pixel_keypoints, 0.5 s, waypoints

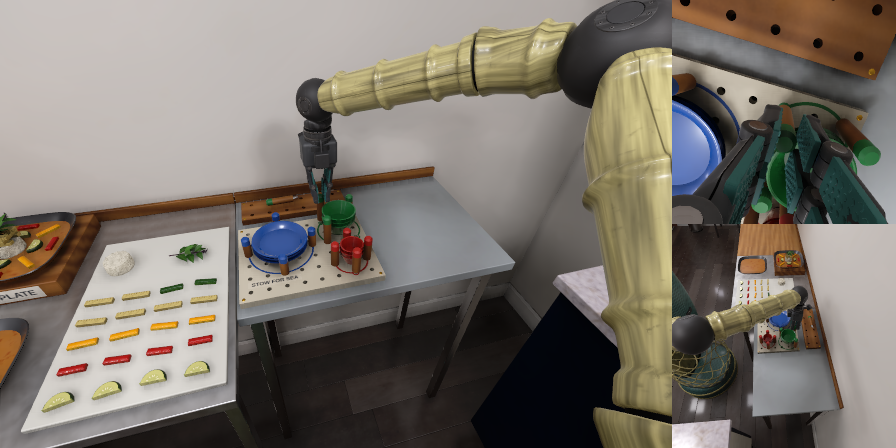R -41 -83 811, 0 78 63, 97 -15 19, 15. Base. Head -4 39. Camera 551, 0 -78 -63

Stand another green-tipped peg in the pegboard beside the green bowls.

R481395512479458513487457509 B500500500
